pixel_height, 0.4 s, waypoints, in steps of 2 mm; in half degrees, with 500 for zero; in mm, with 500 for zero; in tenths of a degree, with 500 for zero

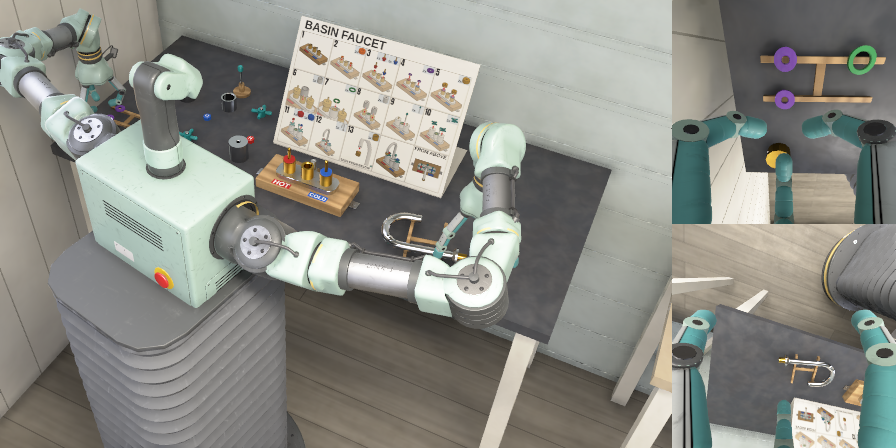R 308 1097 1060, 0 100 0, -80 0 60, 142, tips 0 -82 147, 71 41 147, -71 41 147. L -586 1300 1728, 0 100 0, 100 0 9, 40, tips 0 28 133, 24 -14 133, -24 -14 133. Base. Camera 2205, 2 71 71, 100 -3 0

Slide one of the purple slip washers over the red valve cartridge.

R475240554500500500500t500500500 L106109439500501500501t500500500i500500500m500500500 B500500500
